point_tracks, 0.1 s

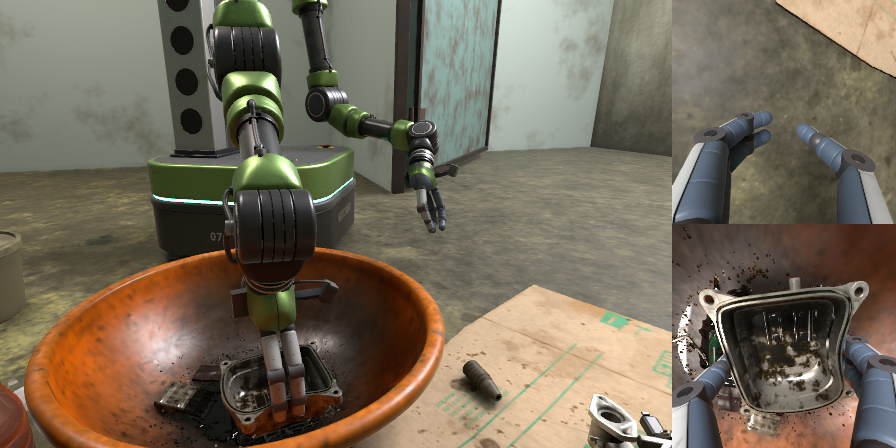R -75 204 528, 5 97 24, 34 21 -92, 99, tips 0 -58 146, 12 57 147, -12 60 146. L 231 3 959, 20 97 -10, -54 2 -84, 26, tips 0 22 146, 12 -21 146, -12 -21 146. Camera 388, -1 -96 -29
0: (269.0, 293.9, 0.500)
1: (268.4, 356.2, 0.583)
2: (288.0, 408.3, 0.474)
3: (0.000, -0.058, 0.146)
4: (0.012, 0.057, 0.147)
5: (-0.012, 0.060, 0.146)
10: (421.5, 175.4, 0.971)
11: (429.4, 224.6, 0.939)
12: (436.0, 224.2, 0.978)
13: (0.000, 0.022, 0.146)
14: (0.012, -0.021, 0.146)
15: (-0.012, -0.021, 0.146)

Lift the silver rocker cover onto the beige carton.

0: (268.4, 283.7, 0.496)
1: (268.8, 350.7, 0.572)
2: (286.0, 394.6, 0.476)
3: (0.000, -0.041, 0.147)
4: (0.012, 0.043, 0.148)
5: (-0.012, 0.043, 0.148)
10: (421.5, 175.4, 0.971)
11: (429.3, 224.6, 0.939)
12: (436.0, 224.2, 0.978)
13: (0.000, 0.023, 0.146)
